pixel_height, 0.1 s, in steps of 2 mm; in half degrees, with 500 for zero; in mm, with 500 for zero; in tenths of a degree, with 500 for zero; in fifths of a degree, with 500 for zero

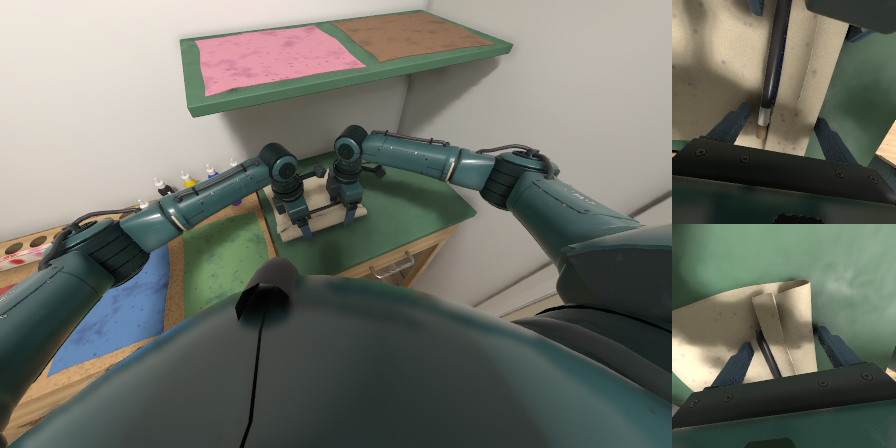R 12 493 407, -10 99 -4, 39 0 -92, 90. L -92 494 364, 10 99 4, 39 -1 -92, 90. Base. Head -13 54. Camera 1310, 0 81 59, 100 0 0

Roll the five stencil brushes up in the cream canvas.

R339208408500500500497 L301220408501500500498 B500500500
